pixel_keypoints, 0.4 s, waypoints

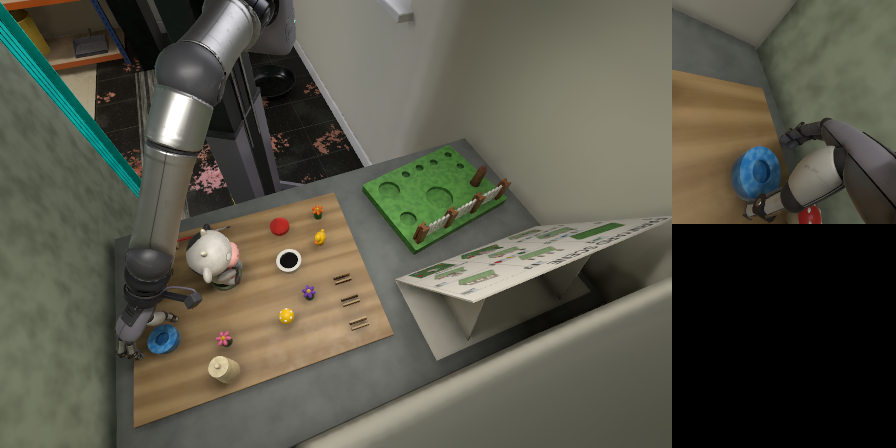R -359 223 619, -1 54 84, -61 66 -43, 73, tips 13 -3 105, 20 82 105, 6 82 105, -8 34 55. Base. Camera 702, 1 -54 -84

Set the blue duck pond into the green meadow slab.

R294645536346641531305699529t500500500i500500500m500500500r500500499 B500500500
